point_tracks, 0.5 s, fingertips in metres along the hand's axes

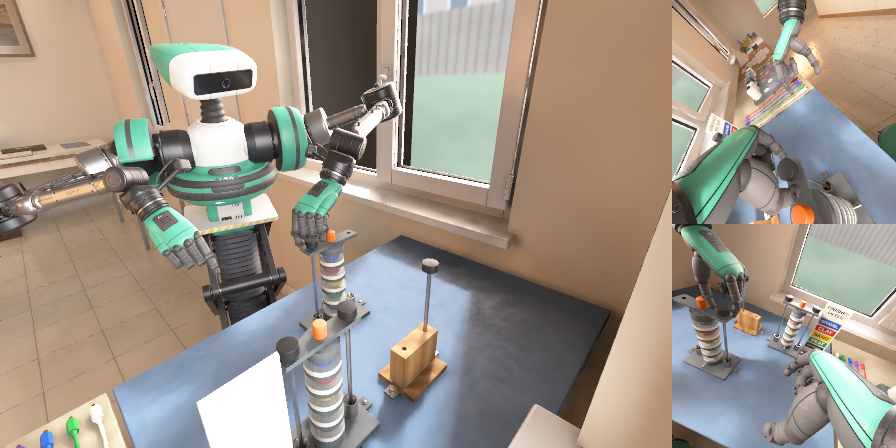R -272 80 710, 29 76 58, 67 26 -69, 49, tips 15 3 124, 15 90 125, 6 44 75, -10 40 66, -22 39 59. L -52 37 741, 4 91 42, 71 -32 63, 24, tips 16 -20 124, 15 -74 125, 6 -43 71, -10 -40 63, -22 -40 56. Base. Camera 583, -5 -91 -41
0: (172.7, 216.8, 0.641)
1: (198.8, 255.7, 0.734)
2: (212.2, 266.9, 0.686)
3 thumb: (0.015, 0.003, 0.124)
4 index: (0.015, 0.090, 0.125)
5 middle: (0.006, 0.044, 0.075)
6 ring: (-0.010, 0.040, 0.066)
7 little: (-0.022, 0.039, 0.059)
10: (307.3, 187.8, 0.691)
11: (318.8, 236.6, 0.755)
12: (303.8, 243.7, 0.727)
13 thumb: (0.016, -0.020, 0.124)
14 index: (0.015, -0.074, 0.125)
15 middle: (0.006, -0.043, 0.071)
16 ring: (-0.010, -0.040, 0.063)
17 little: (-0.022, -0.040, 0.056)
base: (0.000, 0.000, 0.000)

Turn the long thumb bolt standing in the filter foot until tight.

0: (172.7, 216.8, 0.641)
1: (198.7, 255.7, 0.733)
2: (212.2, 266.9, 0.686)
6 ring: (-0.010, 0.040, 0.065)
7 little: (-0.021, 0.039, 0.059)
10: (306.8, 187.6, 0.693)
11: (311.0, 235.3, 0.763)
12: (309.7, 244.5, 0.723)
13 thumb: (0.015, -0.020, 0.124)
15 middle: (0.006, -0.043, 0.074)
16 ring: (-0.010, -0.040, 0.066)
17 little: (-0.022, -0.040, 0.058)
